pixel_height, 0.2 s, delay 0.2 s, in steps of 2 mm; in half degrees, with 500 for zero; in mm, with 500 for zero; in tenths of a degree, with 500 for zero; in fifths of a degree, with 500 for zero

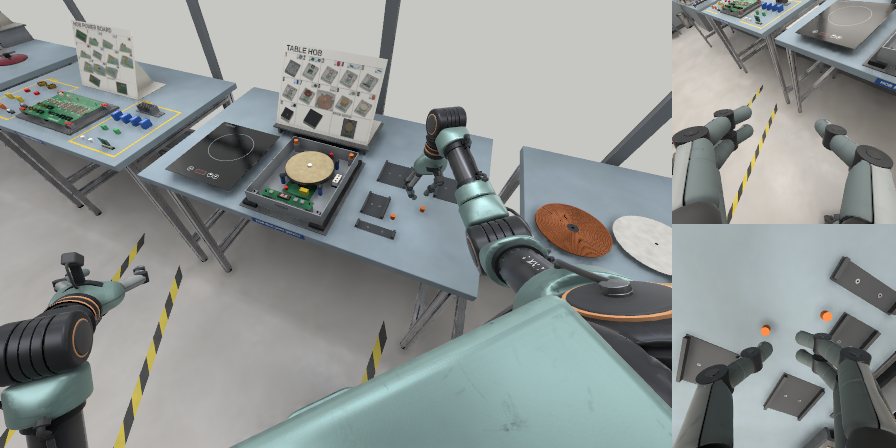R 261 578 573, 0 100 0, -99 0 -11, 25, tips 0 -21 145, 12 21 146, -12 21 147. L -444 472 238, -42 59 69, 91 24 34, 69, tips 0 43 146, 12 -43 147, -12 -43 146. Base. Head -22 52. Camera 1537, 0 79 61, 100 0 0

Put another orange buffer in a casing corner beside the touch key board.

R422193474500534500499t500500500i500499500m500500500 L112274532500500500501t500500500i500499500m500500500 B500500500
